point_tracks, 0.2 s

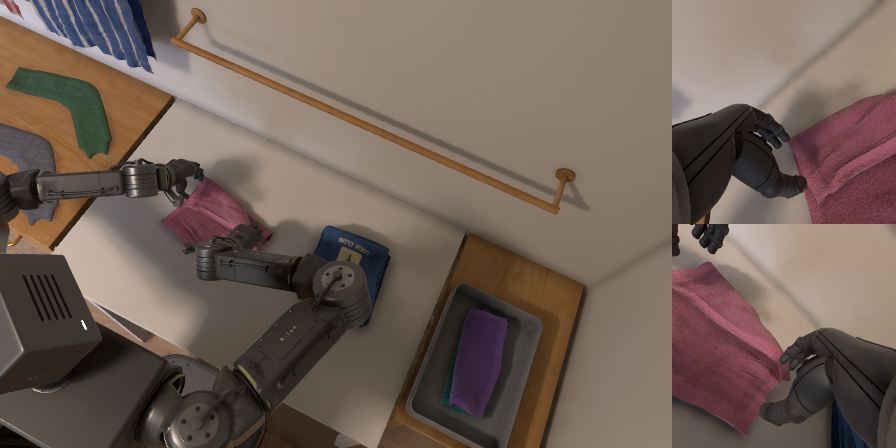R -225 54 1211, -6 38 92, 44 -82 36, 51, tips 12 8 104, 17 72 105, 3 72 105, -11 71 102, -23 73 92. L -361 -94 1270, 1 41 91, -44 82 -36, 44, tips 12 -11 105, 18 -67 105, 3 -68 105, -11 -68 102, -23 -69 92. Base. Camera 1999, 8 -42 -90
0: (234.7, 227.1, 1.100)
1: (233.5, 258.3, 1.198)
2: (248.6, 233.3, 1.224)
3: (0.012, 0.008, 0.104)
4: (0.017, 0.072, 0.105)
5: (0.003, 0.072, 0.105)
6: (-0.011, 0.071, 0.102)
7: (-0.023, 0.073, 0.092)
10: (177.4, 160.6, 1.161)
11: (184.4, 195.6, 1.258)
12: (198.3, 175.5, 1.282)
13: (0.012, -0.011, 0.105)
14: (0.018, -0.067, 0.105)
15: (0.003, -0.068, 0.105)
16: (-0.011, -0.068, 0.102)
17: (-0.023, -0.069, 0.092)
base: (0.000, 0.000, 0.000)

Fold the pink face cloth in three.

0: (234.3, 227.0, 1.099)
1: (233.5, 258.1, 1.197)
2: (248.5, 233.4, 1.222)
4: (0.017, 0.071, 0.106)
5: (0.003, 0.071, 0.106)
10: (177.5, 160.6, 1.161)
11: (184.5, 195.6, 1.258)
12: (198.3, 175.5, 1.282)
13: (0.012, -0.011, 0.104)
14: (0.018, -0.068, 0.105)
17: (-0.023, -0.070, 0.092)
